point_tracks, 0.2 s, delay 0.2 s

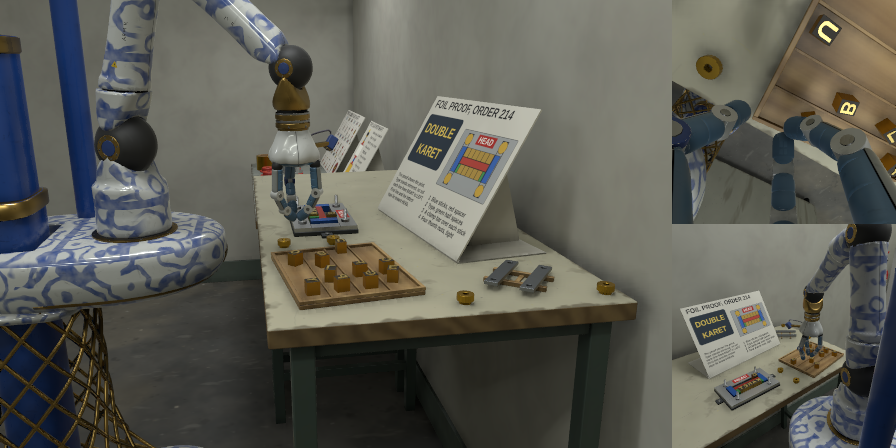R -71 -21 1096, 2 96 27, 24 26 -94, 21, tips 0 -38 146, 7 4 147, -8 4 147. Base. Camera 359, -2 -96 -26
0: (292.7, 144.6, 1.063)
1: (293.2, 208.7, 1.115)
2: (297.2, 214.2, 1.077)
3: (0.000, -0.038, 0.146)
4: (0.007, 0.004, 0.147)
5: (-0.008, 0.004, 0.147)
base: (0.000, 0.000, 0.000)

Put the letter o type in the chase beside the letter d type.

0: (286.4, 153.9, 1.024)
1: (294.5, 220.4, 1.072)
2: (282.8, 225.9, 1.038)
3: (0.000, -0.038, 0.147)
4: (0.007, 0.004, 0.146)
5: (-0.006, 0.003, 0.146)
